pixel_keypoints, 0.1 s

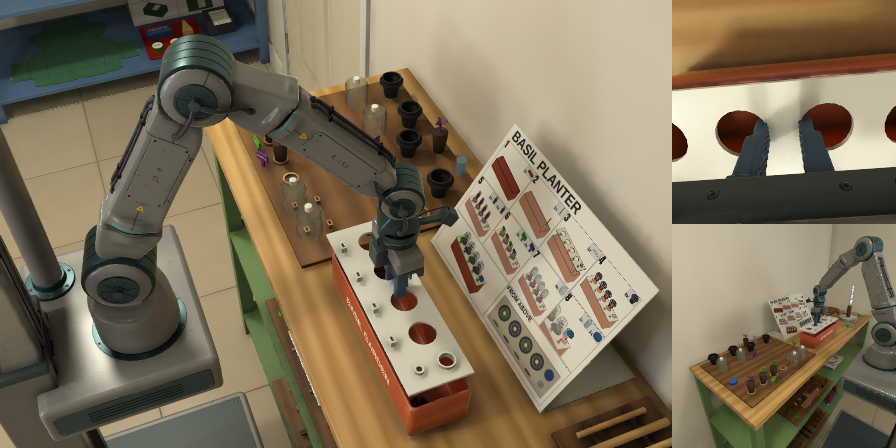R 103 104 1344, 2 69 72, 36 67 -65, 26. Base. Camera 1174, -1 -69 -73

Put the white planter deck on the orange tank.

R561522498555580496564603499 B500500500
